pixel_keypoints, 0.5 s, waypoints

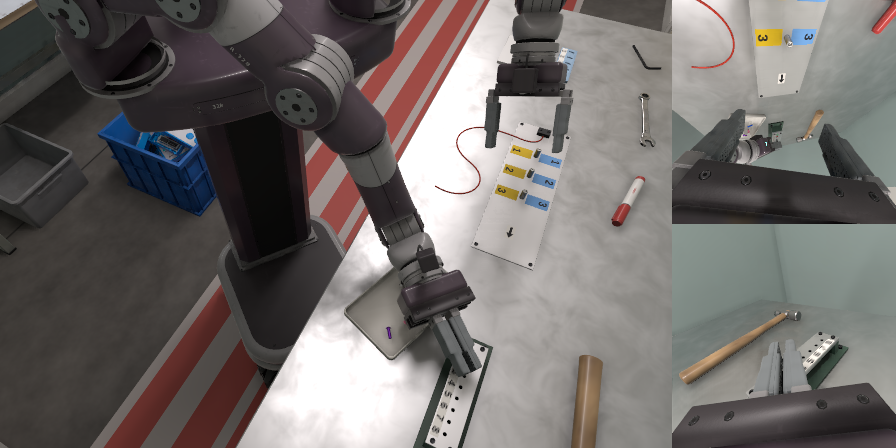R 177 191 622, 35 84 -41, -93 30 -19, 7. L 307 -134 750, -1 96 27, 82 17 -56, 94. Camera 691, -1 -58 -82

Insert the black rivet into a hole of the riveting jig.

R590591503635704501622711504 L694263500
